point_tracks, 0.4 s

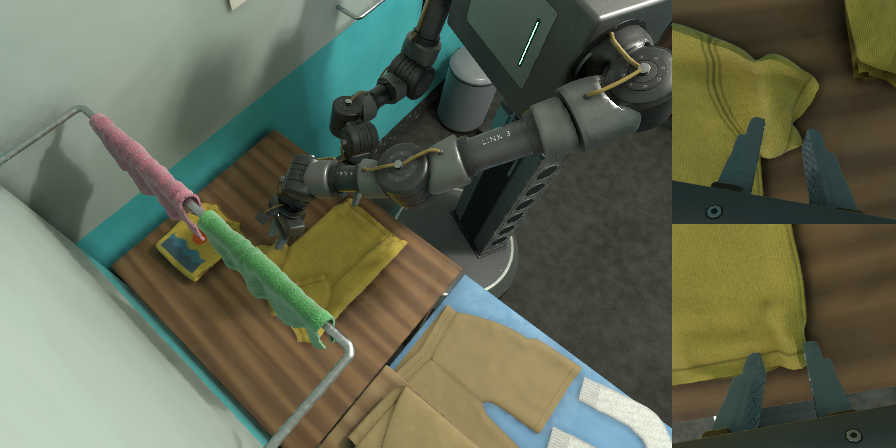R 38 -72 1252, -9 64 77, -73 -57 39, 32. L -156 39 1186, -35 60 72, -43 -78 45, 32. Base. Camera 1882, -2 -46 -89
0: (354.0, 164.8, 1.160)
1: (355.8, 201.9, 1.242)
2: (341.9, 191.6, 1.262)
10: (288.0, 209.1, 1.100)
11: (271.8, 230.0, 1.198)
12: (279.2, 245.8, 1.174)
base: (0.000, 0.000, 0.000)

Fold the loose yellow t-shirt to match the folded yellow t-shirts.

0: (353.4, 165.2, 1.160)
1: (355.5, 202.1, 1.243)
2: (341.3, 191.9, 1.262)
10: (286.7, 209.5, 1.099)
11: (271.4, 230.8, 1.197)
12: (278.8, 246.5, 1.173)
